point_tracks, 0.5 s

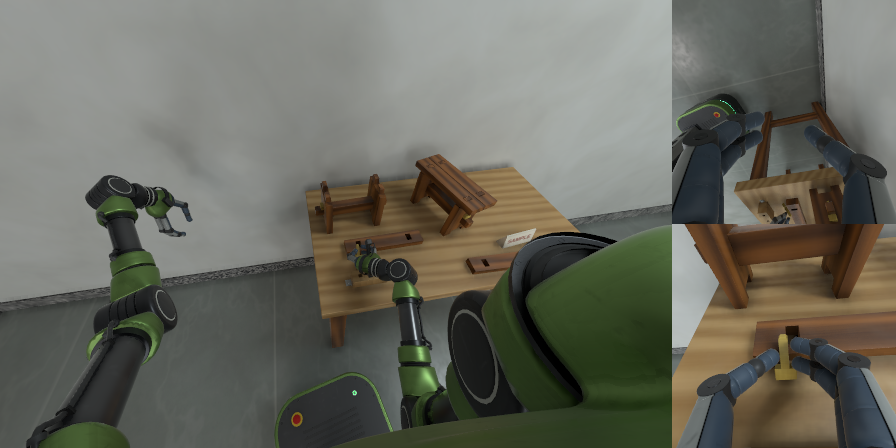R 89 102 903, -17 -25 95, 98 -15 13, 12, tips 0 -14 143, 12 15 145, -12 15 145. L -525 4 817, 16 61 78, 14 -80 59, 44, tips 0 31 146, 12 -29 147, -12 -31 147. Base. Camera 1578, 0 -63 -78
0: (367.8, 262.6, 0.788)
1: (354.2, 250.4, 0.901)
2: (362.3, 249.0, 0.905)
3: (0.000, -0.014, 0.143)
4: (0.012, 0.015, 0.145)
5: (-0.012, 0.015, 0.145)
10: (156.9, 200.6, 0.723)
11: (187.4, 217.1, 0.836)
12: (177.8, 231.8, 0.798)
13: (0.000, 0.031, 0.146)
14: (0.012, -0.029, 0.147)
15: (-0.012, -0.031, 0.147)
base: (0.000, 0.000, 0.000)

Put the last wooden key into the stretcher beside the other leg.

0: (366.6, 262.2, 0.799)
1: (352.3, 250.3, 0.911)
2: (362.6, 248.5, 0.916)
3: (0.000, -0.020, 0.145)
4: (0.012, 0.018, 0.147)
5: (-0.012, 0.018, 0.146)
10: (156.9, 200.6, 0.723)
11: (187.4, 217.0, 0.836)
12: (177.8, 231.8, 0.798)
15: (-0.012, -0.030, 0.147)
